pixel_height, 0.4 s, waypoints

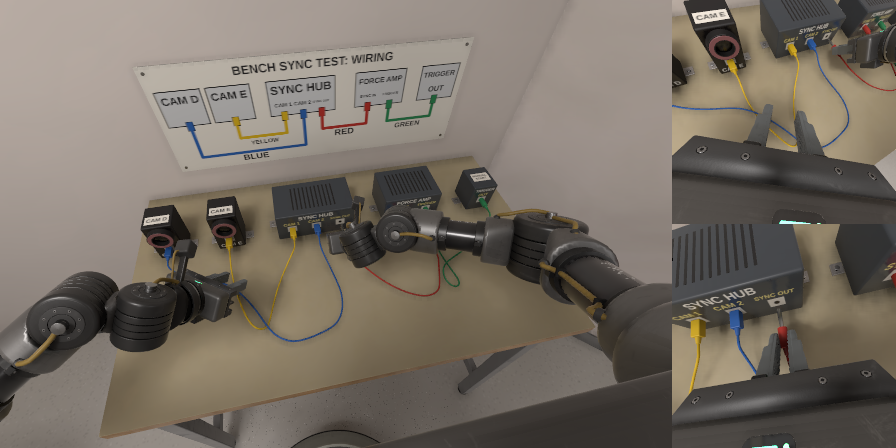R 25 676 503, -13 76 64, 98 0 20, 12. L -207 577 320, 28 71 65, 92 0 -40, 32. Base. Camera 725, 0 78 63, 100 0 0

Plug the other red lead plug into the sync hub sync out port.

R343233050500500500488 L231281148 B500500500
